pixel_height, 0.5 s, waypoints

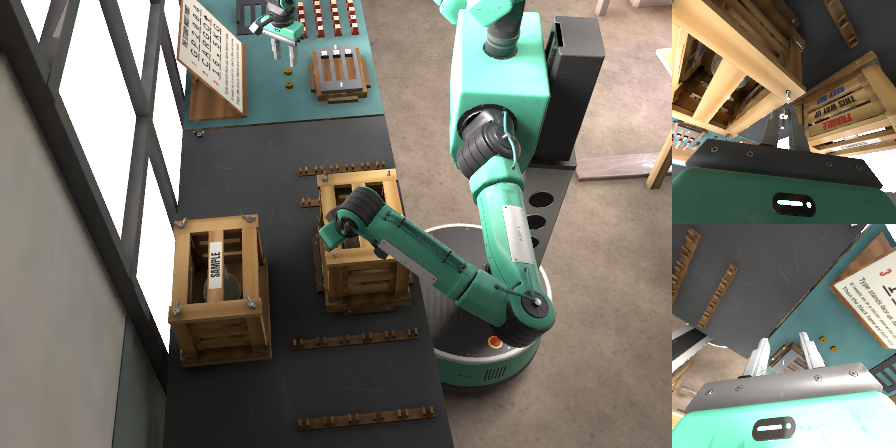R -160 1202 1576, 0 100 0, -83 0 55, 44. L -28 1225 951, -29 90 33, -77 -1 -64, 14. Base. Camera 1472, -1 77 63, 100 2 0

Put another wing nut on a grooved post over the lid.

R285057271 L334242251500500500486 B500500500
